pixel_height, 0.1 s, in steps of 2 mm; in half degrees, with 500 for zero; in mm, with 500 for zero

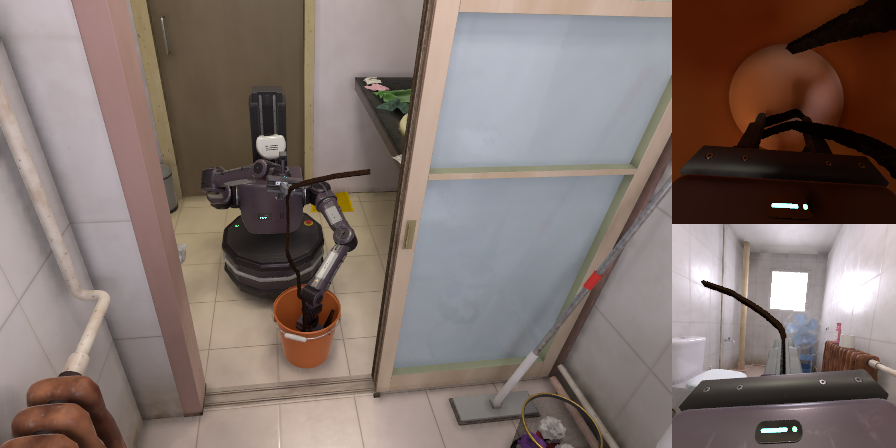R -113 643 1107, 23 -32 -92, -97 -16 -18, 4. L -61 1498 1275, -8 100 5, 87 9 -49, 52. Camera 1556, 2 56 83, 100 -4 0

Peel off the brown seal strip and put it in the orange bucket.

R288190457500500500497 L307340029500500500500
